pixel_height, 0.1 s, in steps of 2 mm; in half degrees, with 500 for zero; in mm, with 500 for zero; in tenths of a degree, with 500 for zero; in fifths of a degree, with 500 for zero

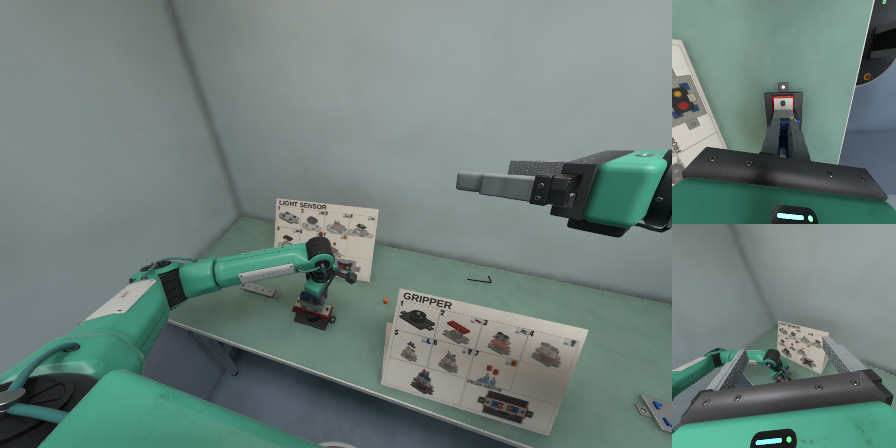R 201 131 255, -51 32 80, 86 11 51, 110. L -44 645 405, -1 100 0, -48 0 -88, 13. Base. Head 15 40. Camera 1637, 0 64 77, 100 0 0

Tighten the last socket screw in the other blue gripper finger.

L322296496501442500510 B500500500
